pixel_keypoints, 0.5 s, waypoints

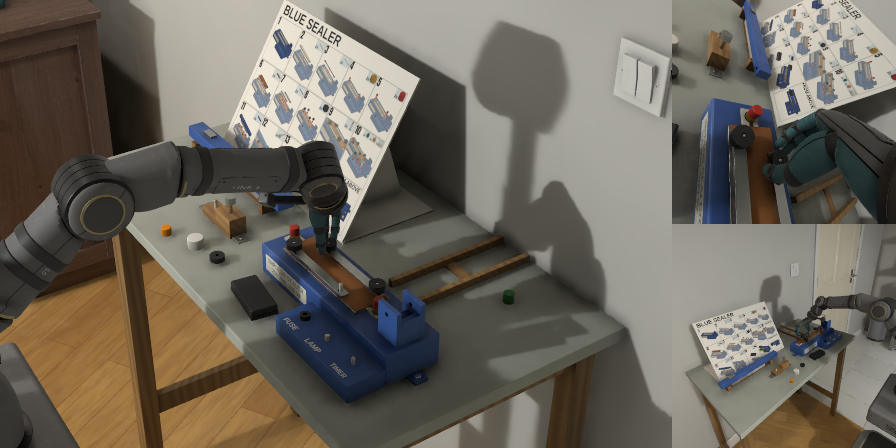R -17 26 1700, 0 84 54, 20 -53 83, 25, tips 14 20 105, 18 58 105, 3 58 105. Base. Camera 1018, 0 -84 -54

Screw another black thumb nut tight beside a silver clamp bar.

R491424499488534502493515497t499505500i500495500m500495500 B500500500
